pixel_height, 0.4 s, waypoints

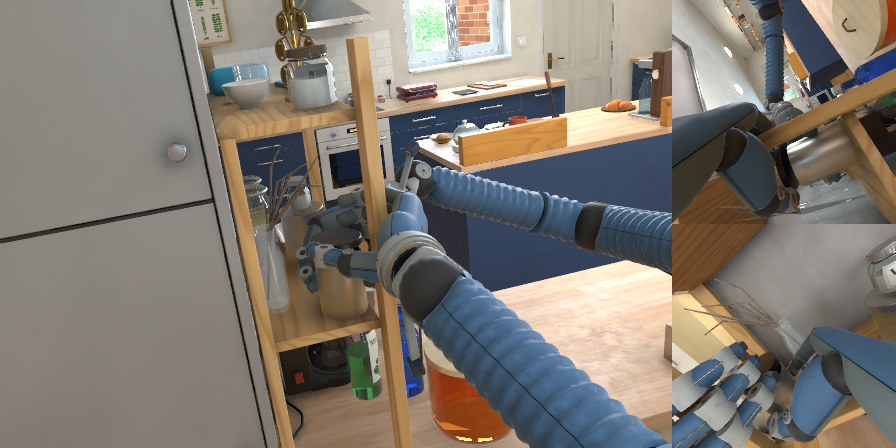R -49 425 907, -9 38 -92, -100 1 10, 46, tips 27 24 198, 26 120 199, 11 71 101, -19 69 90. L -42 346 891, -76 7 65, -65 9 -76, 66, tips 25 -27 198, 38 -129 200, 7 -110 197, -22 -116 194. Camera 480, -4 34 94, 99 13 0

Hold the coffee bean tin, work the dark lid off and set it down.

R339277056500500500485t502528496i505474495m500500500r500500500 L336229150500500500485t504479497i498521498m500499501r500500500
